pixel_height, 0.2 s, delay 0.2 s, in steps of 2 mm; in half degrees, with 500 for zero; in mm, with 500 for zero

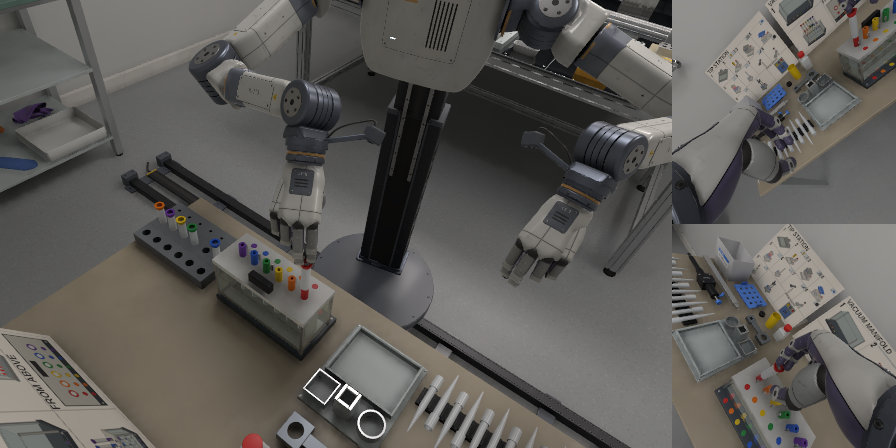R 4 561 504, 4 100 -4, -12 -4 -99, 29, tips 15 25 125, 24 69 126, 6 69 126, -10 41 66, -21 39 59. L 344 551 471, 0 100 0, 67 0 74, 16, tips 15 -31 124, 24 -62 125, 7 -63 125, -10 -40 66, -21 -39 59. Camera 1593, 6 71 70, 100 -9 0

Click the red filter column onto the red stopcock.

R307244517500500500499t500500500i500499500m500499499r500500499l500500500 L517269521500500500499t500500500i500500500m500501500l500500500
